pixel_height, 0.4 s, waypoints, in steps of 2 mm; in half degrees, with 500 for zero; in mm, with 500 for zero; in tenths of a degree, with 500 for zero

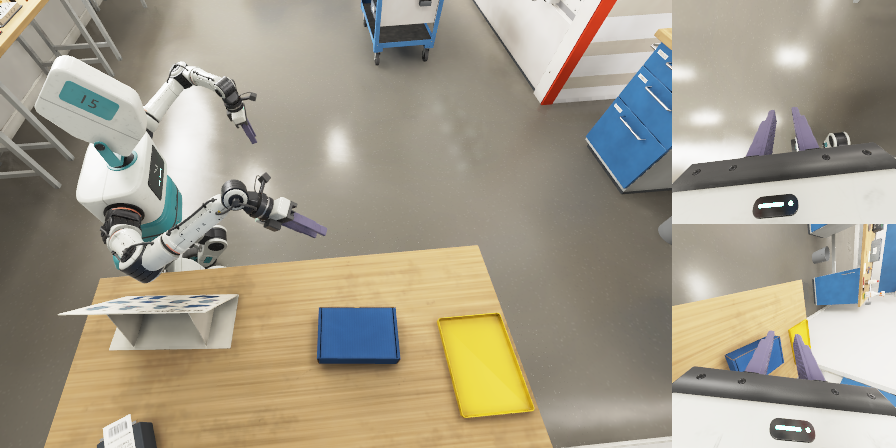R -73 800 493, 74 67 -1, 64 -71 -28, 36. L -388 987 1098, 17 98 4, 24 0 -97, 30. Base. Camera 1960, -2 84 54, 100 2 0

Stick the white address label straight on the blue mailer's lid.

R317231579500500500500 L252137486500500500500 B482500449
